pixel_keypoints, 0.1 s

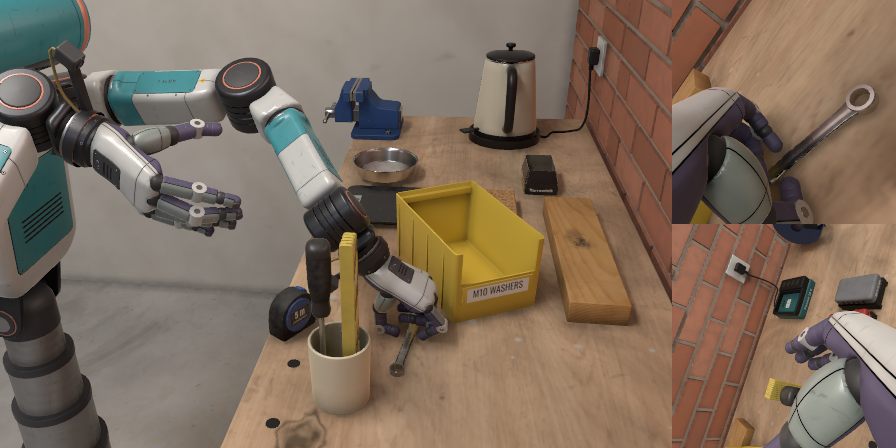R -127 -63 746, 92 -7 39, 29 79 -54, 93, tips 15 -10 122, 21 103 119, 4 105 123, -13 105 119, -28 101 98. L 111 172 1015, 7 83 55, -96 -10 27, 11, tips 17 -26 104, 18 -68 105, 6 -36 86, -9 -32 78, -18 -32 70. Camera 616, -3 -89 -46

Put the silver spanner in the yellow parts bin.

R272421499375360499395473498 L571577499563668499581672500t500497500i500501500m500500500r500500500l500500501
